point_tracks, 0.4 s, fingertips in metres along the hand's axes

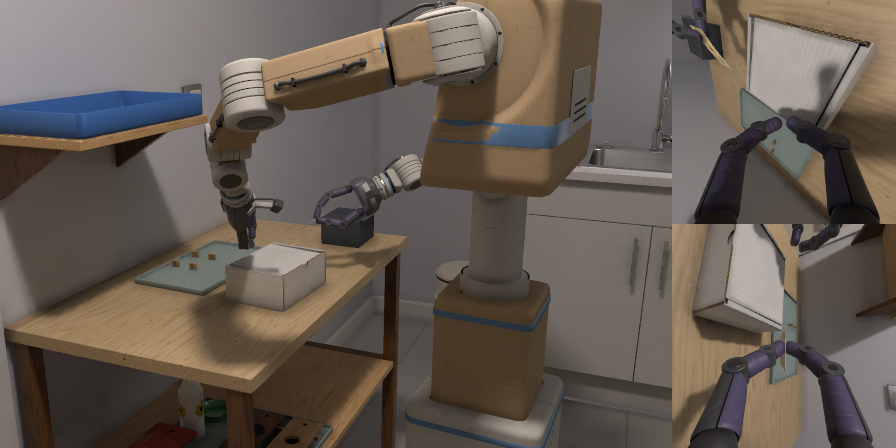R -36 -15 1652, -89 44 -5, -44 -90 -3, 0, tips 0 -5 145, 0 7 146. L -179 30 1496, 8 56 82, -10 83 -56, 4, tips 0 11 146, 0 -10 146. Base. Camera 574, 0 -96 -27
0: (365.7, 193.6, 1.659)
1: (321.3, 220.4, 1.653)
2: (317.5, 212.6, 1.652)
3 thumb: (0.000, -0.005, 0.145)
4 index: (0.000, 0.007, 0.146)
10: (239.2, 203.6, 1.397)
11: (248.9, 241.9, 1.489)
12: (250.8, 232.4, 1.502)
13 thumb: (0.000, 0.011, 0.146)
14 index: (0.000, -0.010, 0.146)
base: (0.000, 0.000, 0.000)

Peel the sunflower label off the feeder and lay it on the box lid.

0: (344.8, 202.7, 1.580)
1: (298.5, 231.3, 1.575)
2: (294.3, 223.2, 1.575)
3 thumb: (0.000, 0.002, 0.142)
4 index: (0.000, -0.005, 0.141)
10: (239.2, 203.8, 1.397)
11: (248.9, 242.3, 1.489)
12: (250.8, 232.5, 1.502)
